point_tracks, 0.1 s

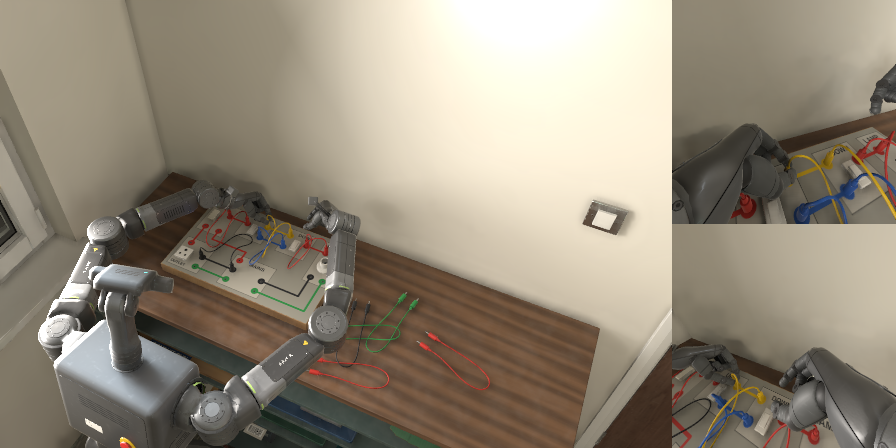R -82 -7 1874, -63 37 68, 29 -70 65, 12, tips 15 28 124, 16 66 126, 6 43 74, -10 40 66, -21 39 59. L -221 -14 1989, 55 75 37, -50 65 -57, 0, tips 19 -38 124, 19 -54 125, 7 -45 63, -10 -42 56, -22 -42 51. Base. Camera 2364, 2 -68 -74
0: (332.8, 204.8, 1.792)
1: (306.1, 224.3, 1.864)
2: (309.5, 216.9, 1.885)
3: (0.015, 0.028, 0.124)
4: (0.016, 0.066, 0.126)
5: (0.006, 0.043, 0.074)
6: (-0.010, 0.040, 0.066)
7: (-0.021, 0.039, 0.059)
10: (242.7, 189.6, 1.945)
11: (263.8, 220.6, 1.983)
12: (267.3, 216.5, 1.995)
13: (0.019, -0.038, 0.124)
14: (0.019, -0.054, 0.125)
15: (0.007, -0.045, 0.063)
16: (-0.010, -0.042, 0.056)
17: (-0.022, -0.042, 0.051)
base: (0.000, 0.000, 0.000)

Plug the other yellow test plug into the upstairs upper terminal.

0: (332.9, 204.6, 1.792)
1: (306.3, 224.1, 1.864)
2: (309.6, 216.8, 1.884)
3: (0.015, 0.027, 0.124)
4: (0.015, 0.066, 0.125)
5: (0.006, 0.044, 0.074)
7: (-0.022, 0.039, 0.059)
10: (243.3, 191.3, 1.949)
11: (263.9, 222.4, 1.988)
12: (267.6, 218.3, 2.000)
13: (0.016, -0.051, 0.119)
14: (0.018, -0.041, 0.120)
15: (0.007, -0.044, 0.063)
16: (-0.010, -0.043, 0.056)
17: (-0.021, -0.042, 0.051)
